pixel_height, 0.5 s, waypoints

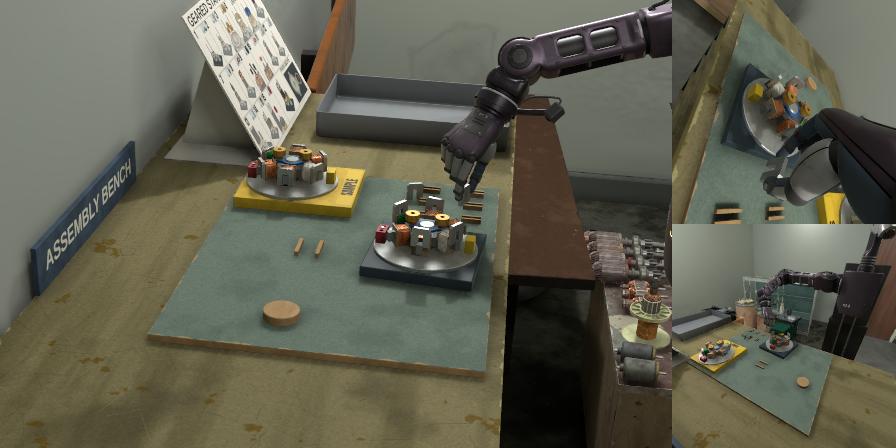R 208 654 1508, -14 99 11, -62 0 -78, 12, tips 13 22 104, 14 55 106, 5 38 53, -8 34 48, -18 35 44. Base. Camera 734, 1 43 90, 100 -3 0

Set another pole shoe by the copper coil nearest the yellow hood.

R463194097500426500488t502516495i502483495m500500500r500501499l500499500 B500500500
